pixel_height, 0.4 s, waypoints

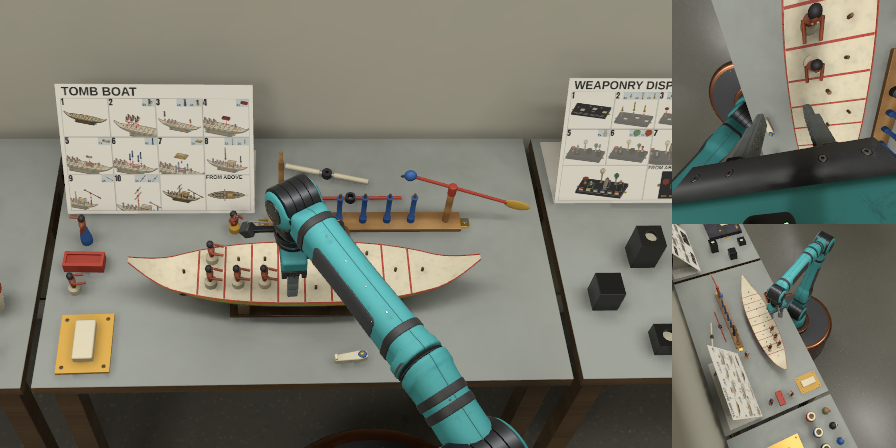R -17 1511 975, -1 100 -6, -11 6 99, 52. Camera 1696, 4 81 59, 100 -5 0

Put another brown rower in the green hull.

R374310146505496499500
